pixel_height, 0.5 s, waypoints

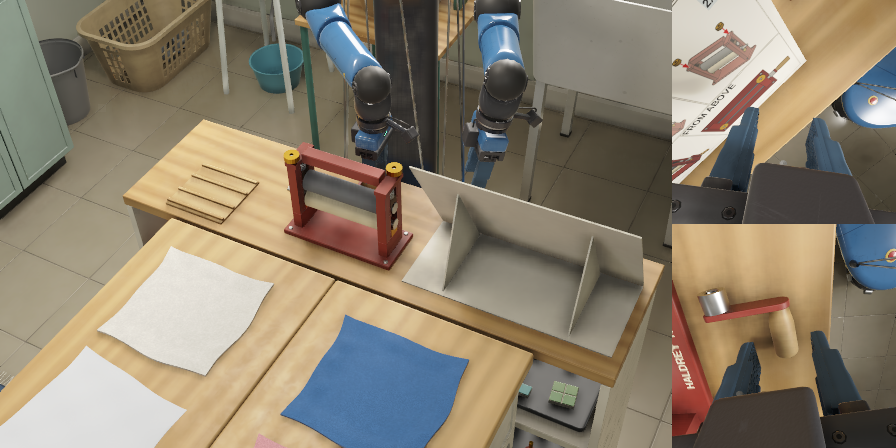R -3 1289 1523, -1 100 0, 39 1 92, 45. L 194 1200 1392, -21 98 -2, -10 0 99, 43. Base. Camera 1342, -5 69 73, 100 7 0

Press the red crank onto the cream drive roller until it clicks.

R375183016500500499499 L475173142 B500500500
